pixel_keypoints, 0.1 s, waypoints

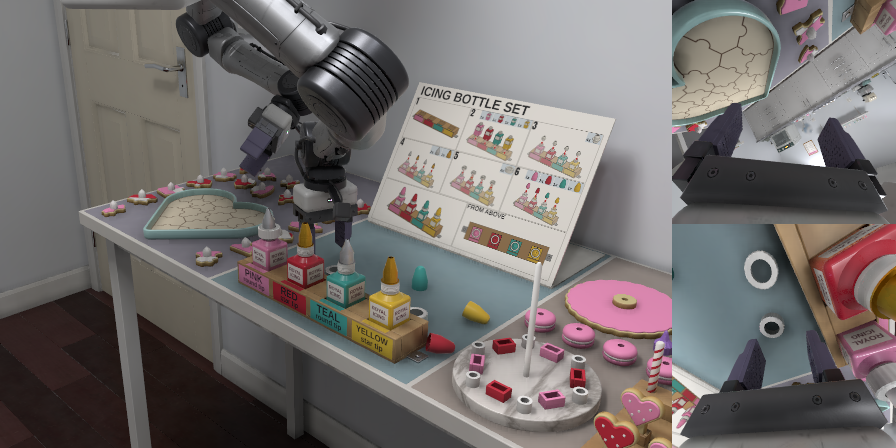R -18 32 1254, 0 93 38, -90 16 -41, 52. L -165 -127 1448, -54 80 -28, 14 -24 -96, 94. Base. Camera 570, 0 -93 -38

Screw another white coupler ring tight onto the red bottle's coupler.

R497443510513533516482551503 L449332500416386500414415500 B500500500
